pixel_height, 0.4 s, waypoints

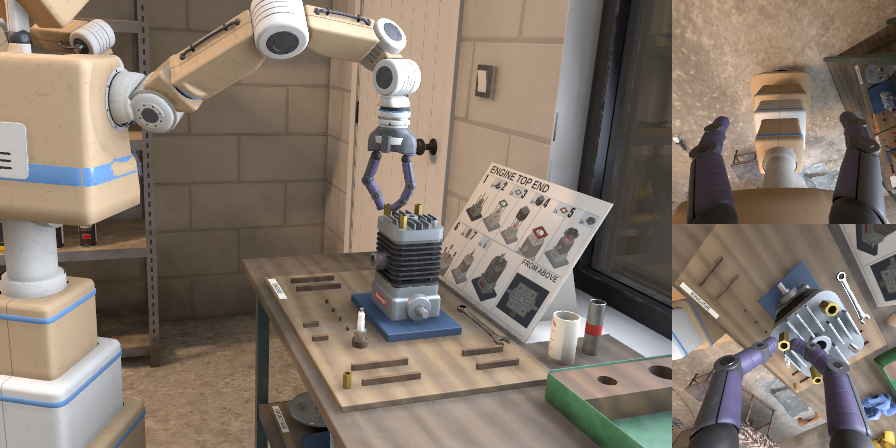R 111 292 1221, 0 100 0, 91 0 -41, 11, tips 0 -14 146, 0 14 147. L -534 316 1562, 0 100 0, 98 0 -18, 126, tips 0 75 146, 0 -74 147. Base. Camera 529, 1 27 96, 100 -4 0

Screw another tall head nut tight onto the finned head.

R387202237500399500508t500496499i500504499 L108168212 B500500500
